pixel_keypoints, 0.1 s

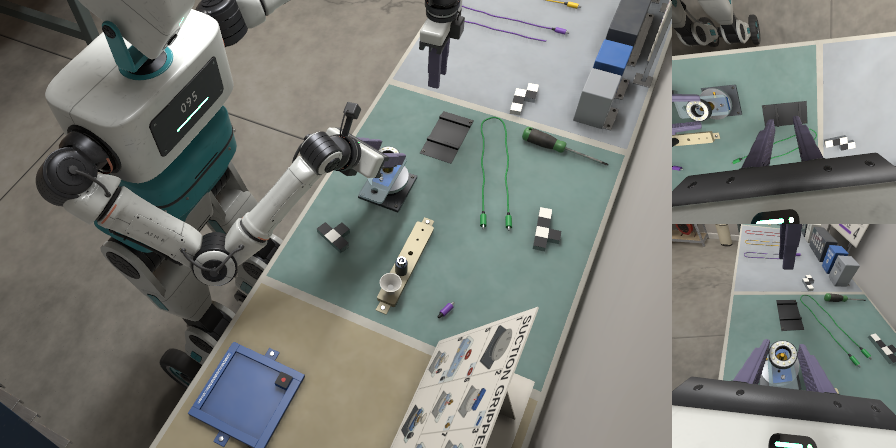R 111 -154 1466, 53 -9 84, 75 51 -42, 53. L 223 -327 1505, 7 57 82, 41 -76 50, 35. Base. Camera 1243, -6 -57 -82

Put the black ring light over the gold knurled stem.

R522397506538386505563407507 L603212500 B500500500
